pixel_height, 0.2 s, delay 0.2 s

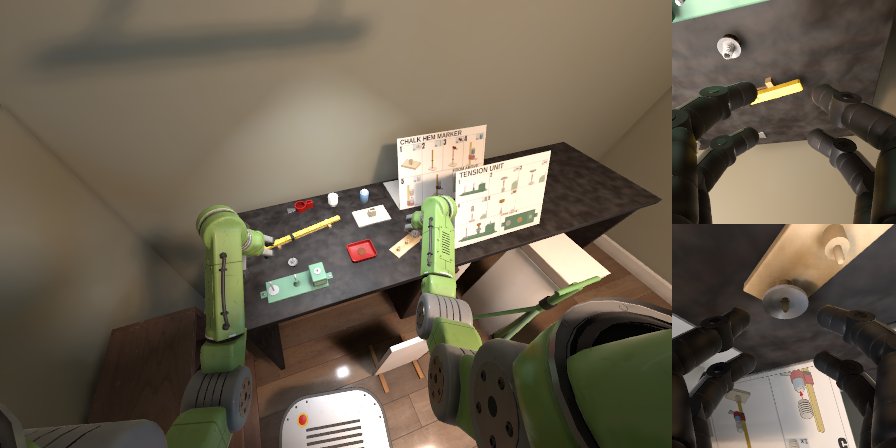R 320 722 588, 10 88 46, -98 0 22, 44, tips 18 -30 147, 18 30 146, -18 30 146, -18 -30 146. L -234 599 398, -3 92 40, -100 0 -8, 36, tips 18 26 147, 18 -26 147, -18 -26 147, -18 26 146. Base. Head -8 50. Camera 781, 0 77 64, 100 0 0

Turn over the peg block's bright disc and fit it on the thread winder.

R416228042500500500500t500499500i500500500m500500500r500500500 L257250182500500500499t500500500i500499500m500500500r500500500 B500500500
